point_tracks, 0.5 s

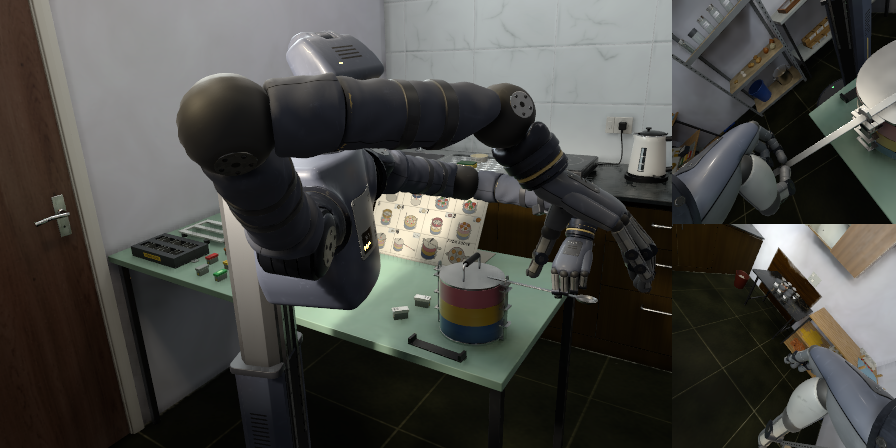R 306 59 675, 7 94 33, 96 3 -29, 96, tips 15 -12 123, 21 106 124, 4 106 125, -13 107 122, -28 104 102. L 516 165 1252, 11 92 39, 60 -37 71, 0, tips 18 -34 107, 19 -54 108, 6 -45 65, -10 -42 58, -21 -41 53. Base. Camera 764, -7 -94 -33
0: (592.8, 176.0, 0.635)
1: (533.8, 267.9, 0.691)
2: (636.5, 273.5, 0.658)
3: (0.015, -0.012, 0.123)
4: (0.021, 0.106, 0.124)
5: (0.004, 0.106, 0.125)
6: (-0.013, 0.107, 0.122)
7: (-0.028, 0.104, 0.102)
10: (563.7, 248.1, 1.205)
11: (562.6, 293.3, 1.259)
12: (559.9, 297.4, 1.244)
13: (0.018, -0.034, 0.107)
14: (0.019, -0.054, 0.108)
15: (0.006, -0.045, 0.065)
16: (-0.010, -0.042, 0.058)
17: (-0.021, -0.041, 0.053)
base: (0.000, 0.000, 0.000)

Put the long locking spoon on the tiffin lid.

0: (592.8, 175.7, 0.634)
1: (534.0, 267.8, 0.691)
2: (636.7, 273.2, 0.658)
10: (531.5, 243.8, 1.249)
11: (527.8, 286.6, 1.308)
12: (524.9, 290.5, 1.294)
13: (0.018, -0.038, 0.104)
14: (0.019, -0.051, 0.106)
16: (-0.010, -0.041, 0.058)
